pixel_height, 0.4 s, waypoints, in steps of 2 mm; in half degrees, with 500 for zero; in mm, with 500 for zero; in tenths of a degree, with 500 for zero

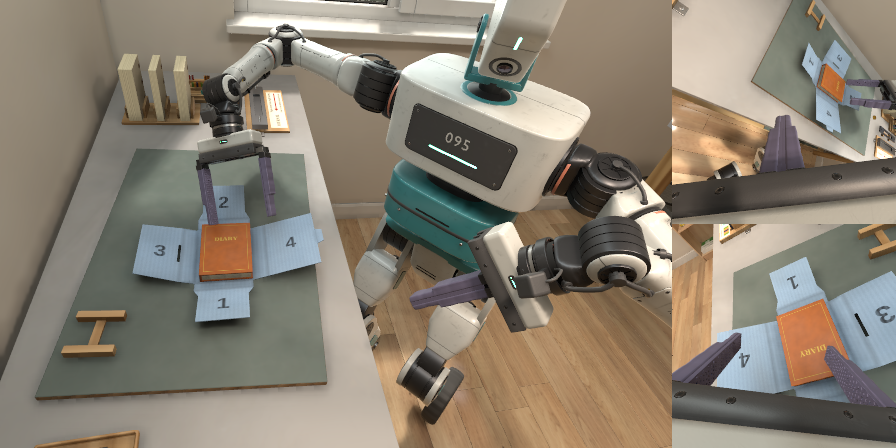R -130 606 668, 23 73 -64, -90 41 14, 128. L 186 495 393, -60 76 27, -52 -62 59, 0. Base. Camera 1504, 8 67 74, 99 -11 0

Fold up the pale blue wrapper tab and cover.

R253210454498520474500 L385275479509528495501 B500500500
